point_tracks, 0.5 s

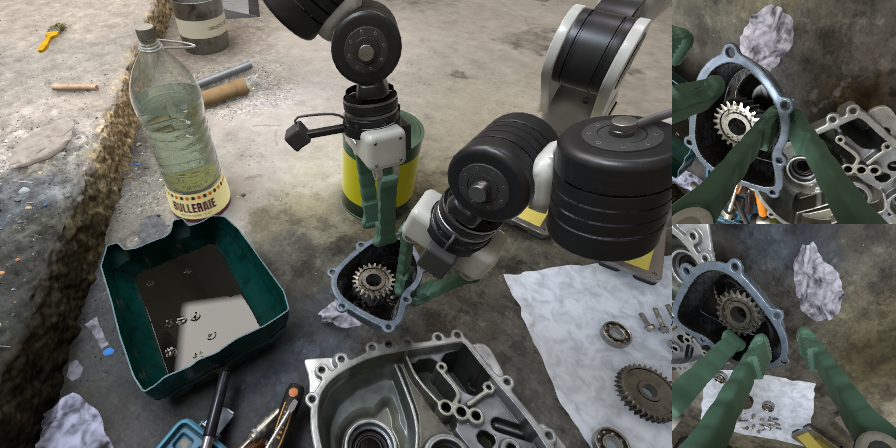R 61 4 588, 12 80 59, -29 -54 79, 30. L 104 88 559, -17 55 81, 82 54 -20, 6. Camera 664, 0 -69 -72
0: (372.7, 149.5, 0.518)
1: (384.5, 235.2, 0.568)
2: (371.6, 216.4, 0.608)
10: (445.2, 242.2, 0.462)
11: (419.2, 293.2, 0.557)
12: (402.8, 282.3, 0.562)

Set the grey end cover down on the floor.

0: (375.3, 175.2, 0.541)
1: (386.3, 255.7, 0.591)
2: (373.7, 236.5, 0.630)
10: (446.2, 241.7, 0.461)
11: (417.3, 291.3, 0.556)
12: (404.8, 282.8, 0.560)
